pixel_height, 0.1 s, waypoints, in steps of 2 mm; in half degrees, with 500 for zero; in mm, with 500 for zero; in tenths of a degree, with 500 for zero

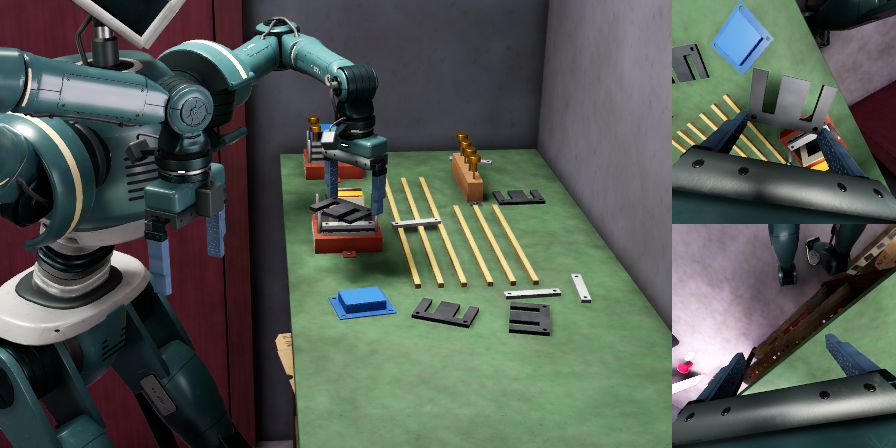R -181 572 1208, 0 100 0, 44 0 90, 110. L 34 691 1725, 1 100 0, -73 1 69, 96. Base. Camera 1623, 0 39 92, 100 0 0

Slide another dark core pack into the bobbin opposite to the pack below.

R189264526500500500500 L352192466500487501487 B500500500
